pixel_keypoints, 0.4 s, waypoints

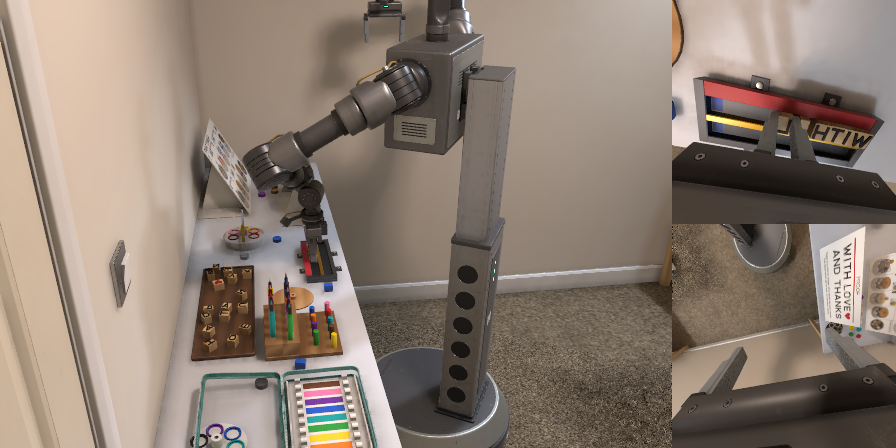R 166 -643 2119, 1 90 43, -99 6 -11, 110. L -71 100 1902, 1 91 42, -13 -42 90, 17. Base. Camera 1706, -1 -91 -42

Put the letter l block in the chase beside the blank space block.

R547168500 L475494502476544498477549506 B500500500
